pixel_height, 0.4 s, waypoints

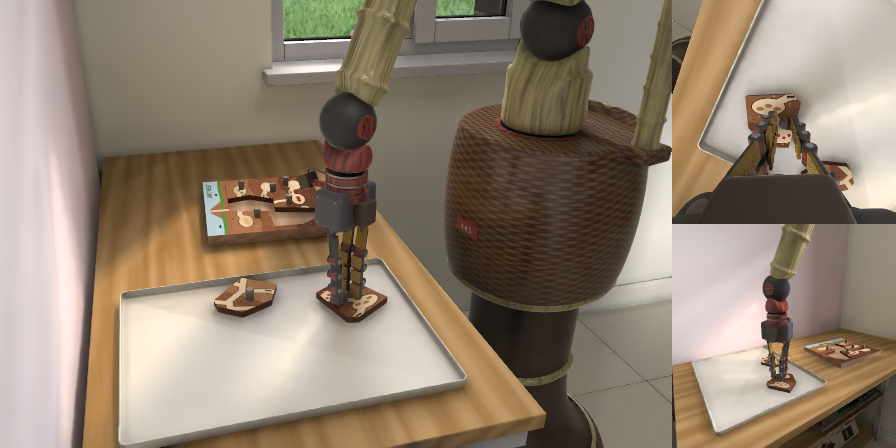R 18 553 904, -1 100 -1, -64 -1 -77, 21. Base. Camera 594, 0 44 90, 100 -1 0

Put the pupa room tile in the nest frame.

R343287042500500500479 B500500500
